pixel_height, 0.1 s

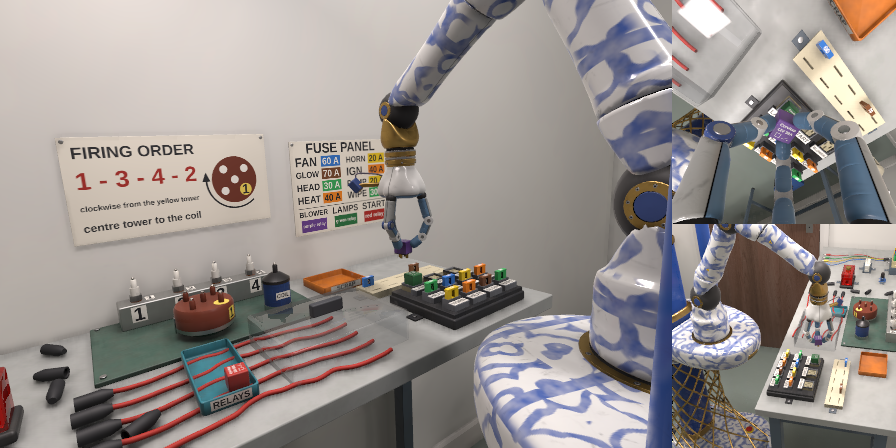R 124 171 741, 0 100 0, 65 0 76, 24, tips 0 -18 145, 18 10 146, -18 10 146. Base. Camera 304, -1 17 99, 100 6 0

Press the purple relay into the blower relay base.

R422236132500511499485t500516492i474489485m525487485
